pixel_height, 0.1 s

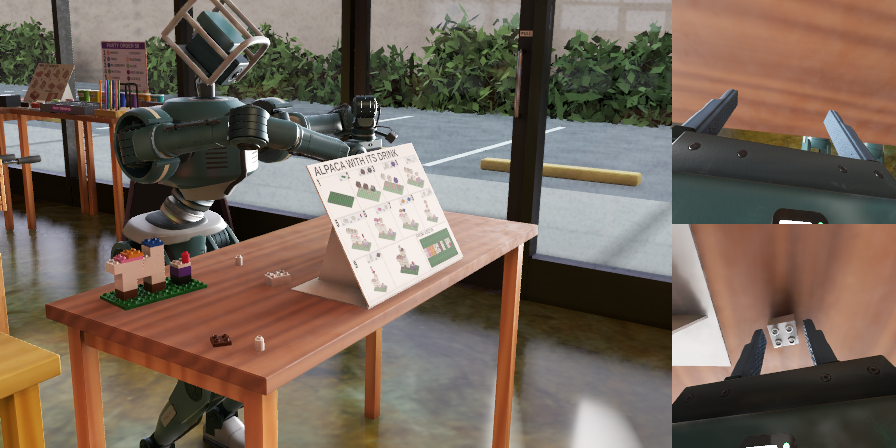R 41 480 1781, 1 100 -1, -93 1 36, 48. L 78 386 2041, -1 100 1, -64 0 -77, 110. Base. Camera 503, 0 24 97, 100 -1 0

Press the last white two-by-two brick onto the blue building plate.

R350238019500500500500 L362181117 B500500500
